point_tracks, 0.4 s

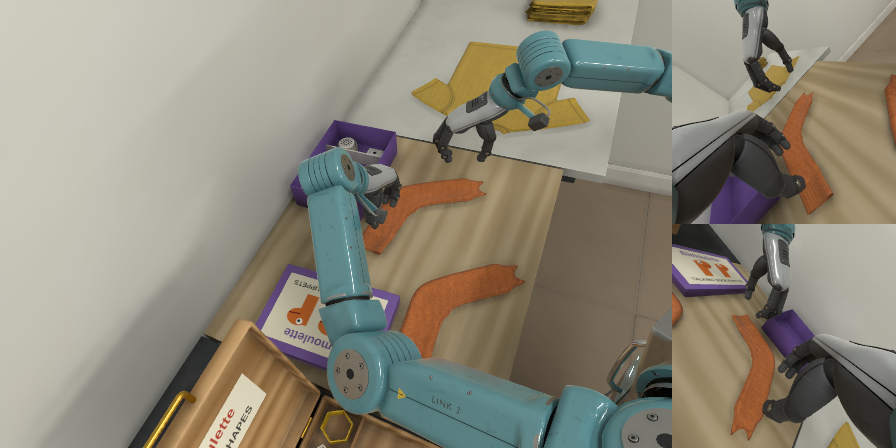R 250 -133 875, 16 60 78, -96 -8 25, 46, tips 15 17 124, 21 77 125, 4 78 125. L 88 -24 854, 16 60 78, -54 72 -44, 44, tips 15 -17 124, 21 -75 126, 4 -76 125. Base. Camera 1544, -16 -60 -78
0: (468.2, 104.4, 0.781)
1: (481.4, 155.0, 0.867)
2: (446.2, 153.7, 0.883)
3: (0.015, 0.017, 0.124)
4: (0.021, 0.077, 0.125)
5: (0.004, 0.078, 0.125)
10: (376.1, 165.8, 0.760)
11: (373.2, 222.1, 0.840)
12: (389.9, 198.5, 0.868)
13: (0.015, -0.017, 0.124)
14: (0.021, -0.075, 0.126)
15: (0.004, -0.076, 0.125)
base: (0.000, 0.000, 0.000)

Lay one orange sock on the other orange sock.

0: (473.6, 121.7, 0.835)
1: (485.4, 165.4, 0.924)
2: (452.2, 168.7, 0.933)
3: (0.015, 0.016, 0.124)
5: (0.004, 0.078, 0.126)
10: (367.4, 176.6, 0.795)
11: (365.1, 230.0, 0.874)
12: (381.4, 207.2, 0.903)
14: (0.021, -0.076, 0.125)
